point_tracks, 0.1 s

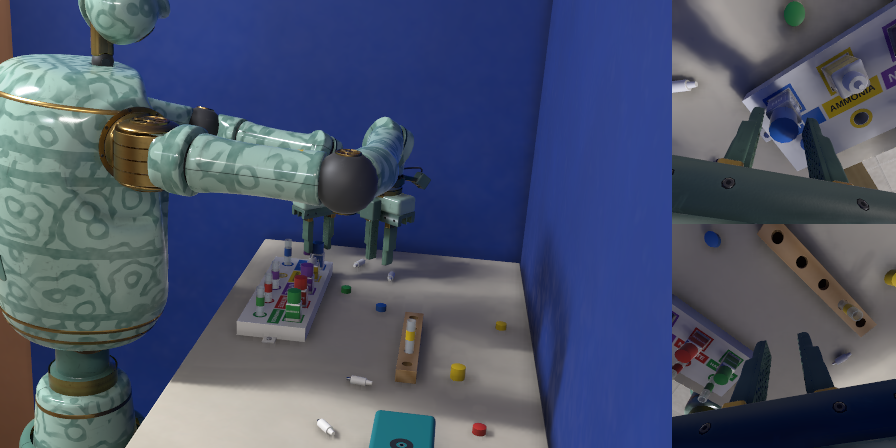R 79 56 1630, -6 95 32, 73 26 -63, 28. L -40 46 1950, -5 95 31, -80 15 -58, 39. Base. Camera 731, 5 -95 -31
0: (383.2, 190.8, 1.592)
1: (368.3, 250.4, 1.645)
2: (388.4, 257.7, 1.615)
10: (319.0, 191.1, 1.912)
11: (305.5, 246.3, 1.933)
12: (327.6, 241.8, 1.967)
base: (0.000, 0.000, 0.000)

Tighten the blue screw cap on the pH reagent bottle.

0: (383.2, 190.7, 1.592)
1: (368.3, 250.3, 1.645)
2: (388.3, 257.7, 1.615)
10: (319.0, 191.0, 1.911)
11: (305.5, 246.2, 1.932)
12: (327.6, 241.7, 1.966)
